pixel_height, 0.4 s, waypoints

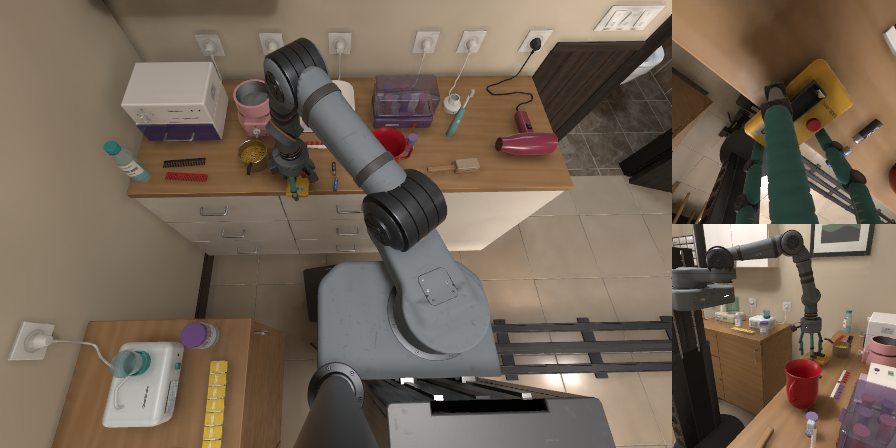R -129 874 524, -1 100 6, 4 -6 100, 88. Base. Camera 903, 0 92 40, 100 0 0

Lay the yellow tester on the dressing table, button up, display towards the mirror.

R296177042497569503488 B500500500
